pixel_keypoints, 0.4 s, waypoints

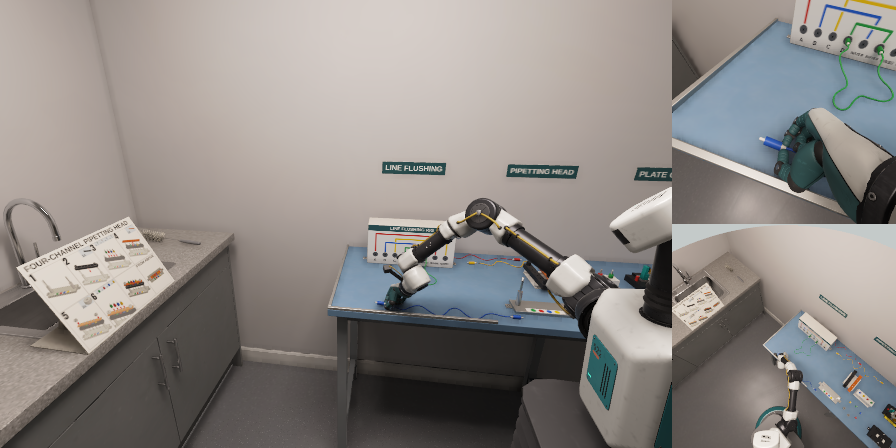R 187 319 1308, -46 84 28, 16 -23 96, 0, tips 18 37 105, 19 54 106, 7 43 69, -10 40 61, -21 40 56. Base. Camera 746, 0 -94 -34

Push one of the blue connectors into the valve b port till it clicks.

R564584499547623499548620499t500503499i500497499m500500496r500500497l500501497 B500500500
